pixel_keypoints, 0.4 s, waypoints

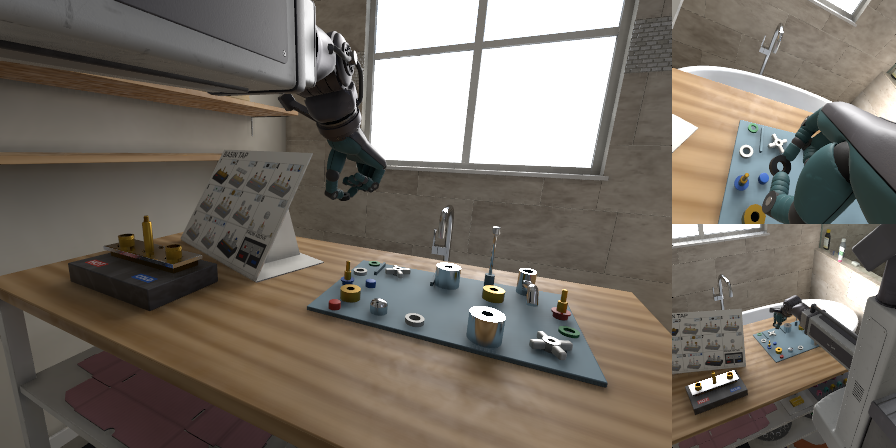R 17 -42 578, -17 91 37, 73 -14 67, 0, tips 18 33 104, 19 62 104, 7 33 76, -8 29 69, -17 31 62. Base. Camera 273, 3 -97 -22

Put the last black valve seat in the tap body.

R435357526424458521432457523t500503498i501497498m500500500r500500499l501500500 B500500500
